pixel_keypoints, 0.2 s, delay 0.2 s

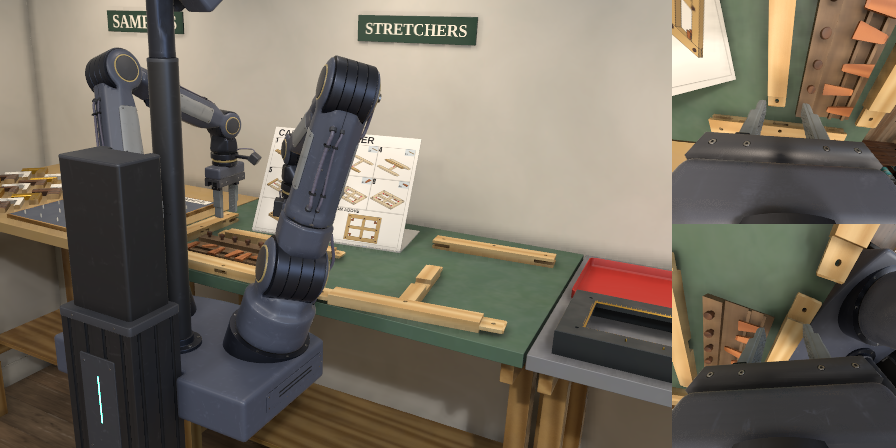R -100 58 1442, -13 95 29, -3 29 -96, 53. L -284 -36 1711, -2 95 30, -45 26 -86, 50. Base. Camera 560, 2 -95 -30

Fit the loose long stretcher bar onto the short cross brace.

R418468515420535517402550523 L357400519350472519367463518 B500500500
